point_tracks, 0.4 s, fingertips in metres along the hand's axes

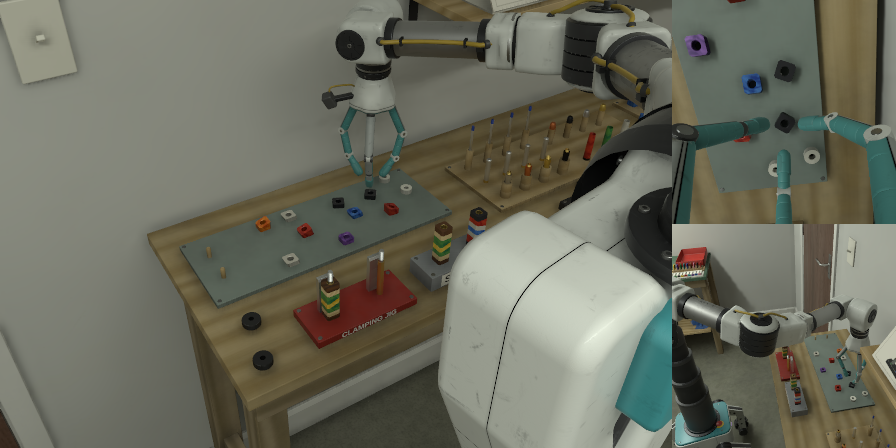R 64 -93 1242, 1 79 61, 12 -61 78, 35, tips 0 -24 199, 21 12 199, -21 12 199. Camera 748, -1 -79 -62
0: (371.0, 116.0, 1.169)
1: (368.3, 181.6, 1.220)
2: (370.6, 165.2, 1.264)
3 thumb: (0.000, -0.024, 0.199)
4 index: (0.021, 0.012, 0.199)
5 middle: (-0.021, 0.012, 0.199)

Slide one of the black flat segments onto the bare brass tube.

0: (371.0, 119.4, 1.175)
1: (368.3, 184.8, 1.225)
2: (370.8, 168.8, 1.269)
